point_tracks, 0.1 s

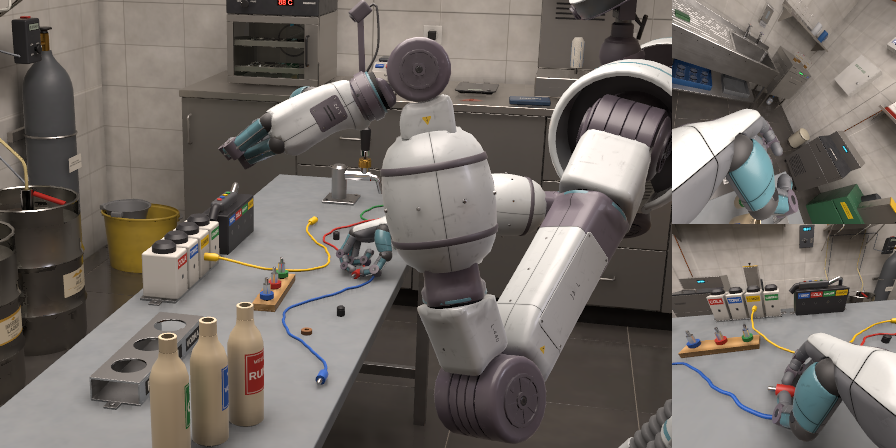R 48 118 2360, -31 92 -22, -85 -17 51, 2, tips 26 41 134, 28 72 136, 9 54 84. L -125 -112 1365, -72 20 67, 52 -49 70, 20, tips 24 -30 133, 25 -87 135, 9 -54 93. Base. Camera 1586, 1 -96 -28
0: (372.0, 226.3, 2.387)
1: (360.1, 275.6, 2.355)
2: (351.9, 273.8, 2.366)
3: (0.026, 0.041, 0.134)
4: (0.028, 0.072, 0.136)
5: (0.009, 0.054, 0.084)
10: (304.2, 114.1, 1.285)
11: (249.8, 132.4, 1.379)
12: (232.2, 145.4, 1.351)
13: (0.024, -0.030, 0.133)
14: (0.025, -0.087, 0.135)
15: (0.009, -0.054, 0.093)
base: (0.000, 0.000, 0.000)

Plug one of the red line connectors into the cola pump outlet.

0: (371.7, 227.3, 2.388)
1: (359.2, 276.4, 2.356)
2: (351.7, 274.7, 2.366)
3: (0.027, 0.063, 0.122)
4: (0.031, 0.050, 0.122)
5: (0.009, 0.054, 0.080)
10: (303.6, 114.1, 1.286)
11: (249.2, 132.5, 1.380)
12: (231.7, 145.4, 1.352)
15: (0.008, -0.054, 0.094)
